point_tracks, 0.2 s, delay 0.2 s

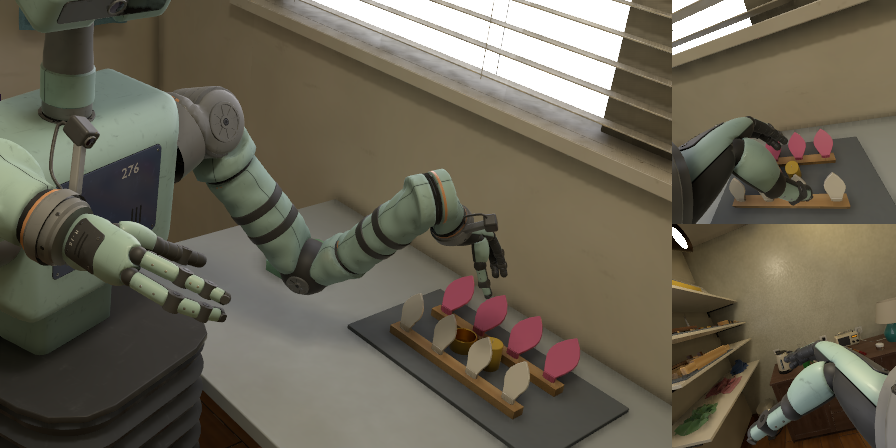R -108 46 775, 87 32 39, 30 30 -91, 81, tips 13 -10 103, 18 89 104, 3 90 105. L 242 87 1446, 33 91 24, -41 37 -83, 60, tips 13 -4 105, 18 -76 106, 3 -77 105. Base. Camera 937, 9 -89 -46
0: (62.0, 232.6, 0.729)
1: (194.4, 257.8, 0.821)
2: (215.2, 301.2, 0.730)
3: (0.013, -0.010, 0.103)
4: (0.018, 0.089, 0.104)
5: (0.003, 0.090, 0.105)
10: (469.4, 208.2, 1.417)
11: (485.2, 290.8, 1.412)
12: (499.5, 269.0, 1.479)
13: (0.013, -0.004, 0.105)
14: (0.018, -0.076, 0.106)
15: (0.003, -0.077, 0.105)
base: (0.000, 0.000, 0.000)

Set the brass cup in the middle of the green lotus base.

0: (61.4, 233.3, 0.728)
1: (194.0, 258.2, 0.820)
2: (214.7, 301.8, 0.729)
10: (474.4, 208.7, 1.490)
11: (484.4, 286.1, 1.510)
12: (472.2, 259.8, 1.584)
13: (0.013, -0.001, 0.105)
14: (0.018, -0.077, 0.106)
15: (0.003, -0.078, 0.105)
base: (0.000, 0.000, -0.001)
